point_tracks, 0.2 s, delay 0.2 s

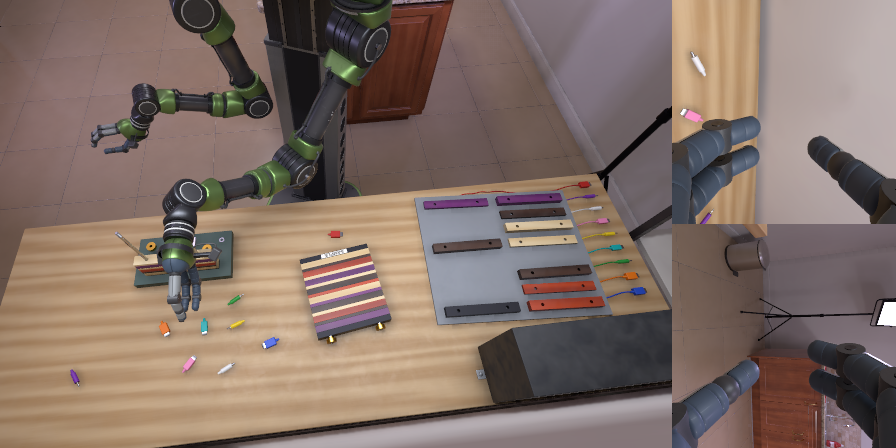R -766 -256 1224, -90 44 6, -24 -37 -90, 34, tips 0 -26 146, 12 25 146, -12 25 146. L -318 179 791, 5 98 17, 5 17 -98, 33, tips 0 26 145, 12 -25 146, -12 -25 146. Base. Camera 1923, 0 -47 -88
0: (132.8, 128.2, 1.217)
1: (107.8, 149.4, 1.248)
2: (94.5, 140.2, 1.200)
3: (0.000, -0.026, 0.146)
4: (0.012, 0.025, 0.146)
5: (-0.012, 0.025, 0.146)
10: (177.7, 252.8, 0.770)
11: (180.3, 312.9, 0.764)
12: (188.9, 303.0, 0.817)
13: (0.000, 0.026, 0.145)
14: (0.012, -0.025, 0.146)
15: (-0.012, -0.025, 0.146)
base: (0.000, 0.000, 0.000)

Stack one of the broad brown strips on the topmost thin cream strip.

0: (133.0, 128.3, 1.216)
1: (107.9, 149.4, 1.248)
2: (94.6, 140.2, 1.199)
3: (0.000, -0.026, 0.145)
4: (0.012, 0.024, 0.146)
5: (-0.012, 0.024, 0.146)
10: (240.9, 280.3, 0.764)
11: (222.2, 341.8, 0.715)
12: (229.8, 339.0, 0.767)
13: (0.000, 0.025, 0.145)
